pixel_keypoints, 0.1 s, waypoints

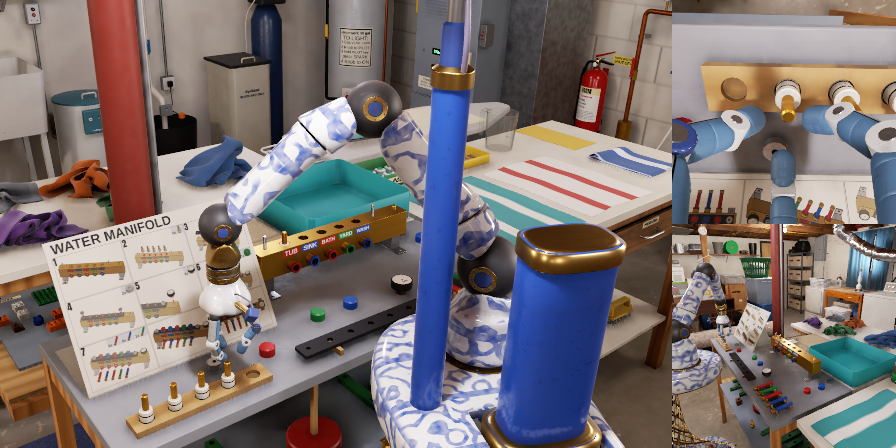R -200 230 1320, -1 91 42, -99 6 -14, 29, tips 0 -23 146, 20 11 146, -20 11 146. Base. Camera 856, 2 -91 -41

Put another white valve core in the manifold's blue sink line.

R389623509403703508380706509t500501500i500500500m500500500 B501500500
